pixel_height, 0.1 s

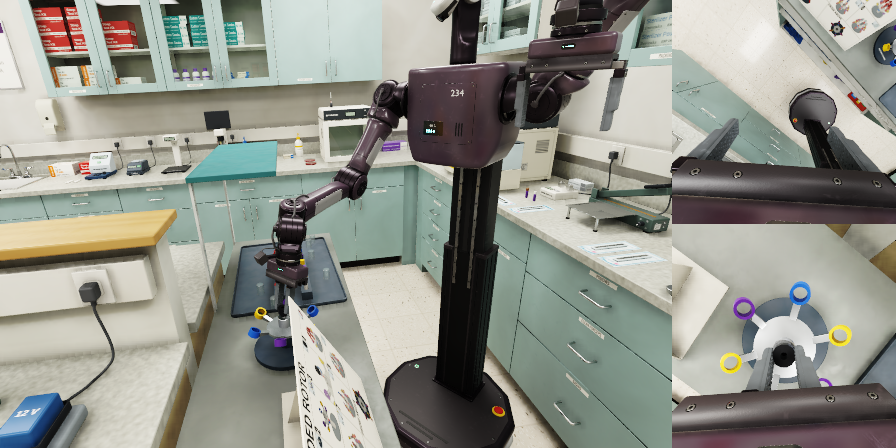R -167 549 825, -17 97 -20, -78 0 63, 25. L 353 76 600, 0 100 0, -72 0 70, 110. Base. Camera 684, -2 36 93, 100 5 0

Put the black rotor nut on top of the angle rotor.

R283305134500500500512 L560120608500500500500
